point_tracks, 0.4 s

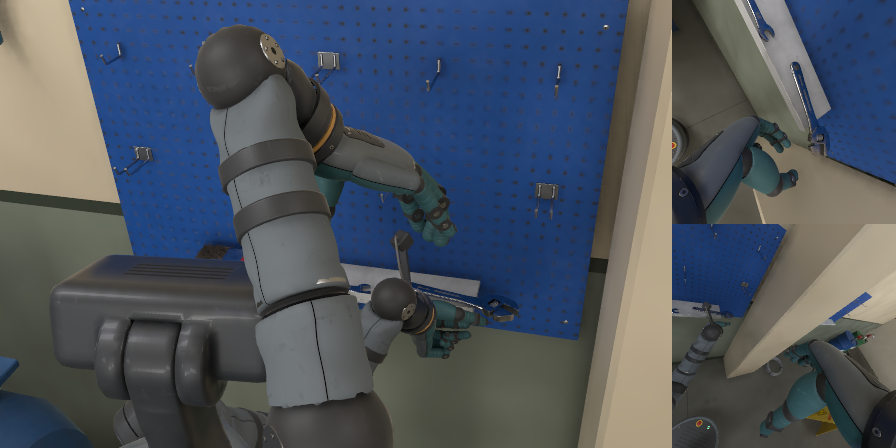R 30 17 685, 6 84 54, 88 -30 37, 96, tips 15 -12 123, 21 106 124, 4 106 125, -13 107 122, -28 104 102. L 216 163 1210, 92 17 37, 40 -37 -84, 34, tips 15 -22 124, 24 -72 126, 7 -72 126, -10 -40 66, -21 -39 60. Camera 842, -6 -84 -54
0: (362.5, 121.6, 0.620)
1: (310.8, 262.5, 0.664)
2: (421.4, 222.7, 0.706)
3: (0.015, -0.012, 0.123)
4: (0.021, 0.106, 0.124)
5: (0.004, 0.106, 0.125)
6: (-0.013, 0.107, 0.122)
7: (-0.028, 0.104, 0.102)
10: (403.8, 315.4, 1.166)
11: (479.3, 320.1, 1.188)
12: (460.6, 328.8, 1.233)
13: (0.015, -0.022, 0.124)
14: (0.024, -0.072, 0.126)
15: (0.007, -0.072, 0.126)
16: (-0.010, -0.040, 0.066)
17: (-0.021, -0.039, 0.060)

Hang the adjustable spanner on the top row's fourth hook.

0: (362.4, 121.8, 0.619)
1: (310.7, 262.6, 0.663)
2: (421.4, 222.6, 0.706)
10: (406.9, 333.6, 1.171)
11: (479.8, 319.9, 1.199)
12: (464.2, 335.3, 1.240)
14: (0.024, -0.071, 0.126)
15: (0.006, -0.072, 0.126)
16: (-0.011, -0.041, 0.066)
